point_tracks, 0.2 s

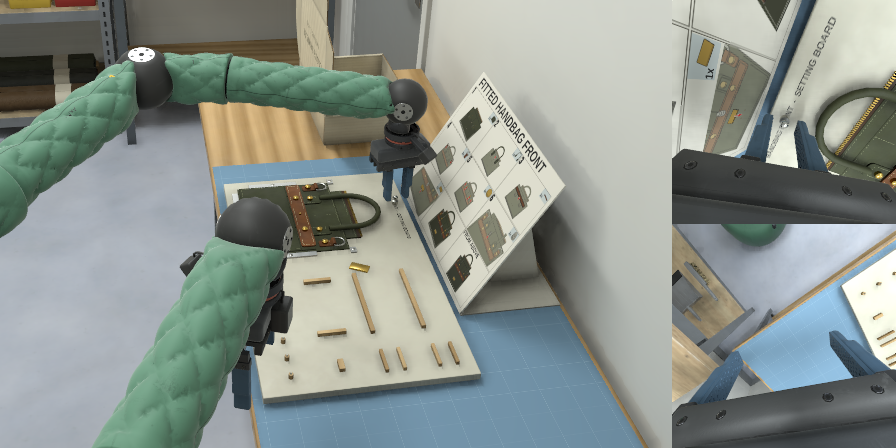R -104 182 1207, -4 81 58, 18 -56 81, 110. L 123 -64 1920, -4 81 58, -93 18 -31, 29. Base. Camera 1101, 4 -81 -58
0: (253.5, 293.0, 1.138)
1: (240.6, 401.4, 1.155)
2: (266.3, 331.8, 1.260)
10: (399.9, 140.8, 1.851)
11: (384.3, 193.6, 1.913)
12: (406.1, 189.6, 1.928)
base: (0.000, 0.000, 0.000)

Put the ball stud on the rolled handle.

0: (253.5, 292.9, 1.138)
1: (240.5, 401.3, 1.155)
2: (266.3, 331.8, 1.260)
10: (399.1, 145.3, 1.857)
11: (383.6, 197.8, 1.919)
12: (405.3, 193.8, 1.934)
